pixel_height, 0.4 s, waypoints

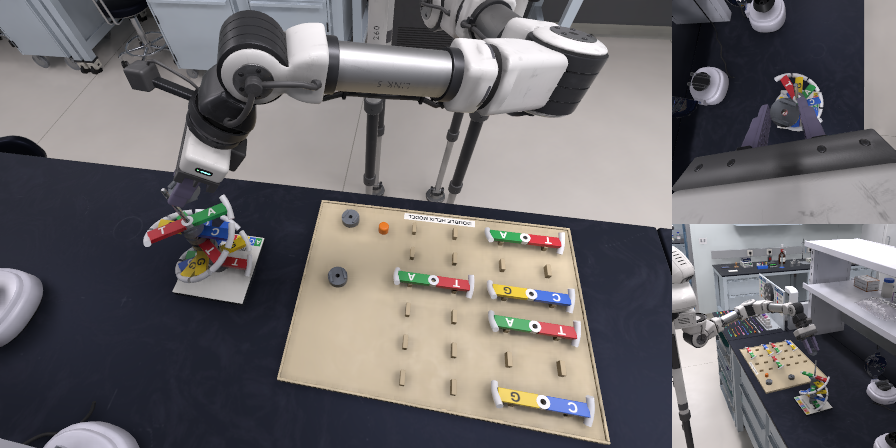R -236 369 306, -65 76 -5, -8 0 100, 38. Base. Camera 668, -5 84 53, 100 6 0

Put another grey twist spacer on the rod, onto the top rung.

R172178298501504500490 B500500500
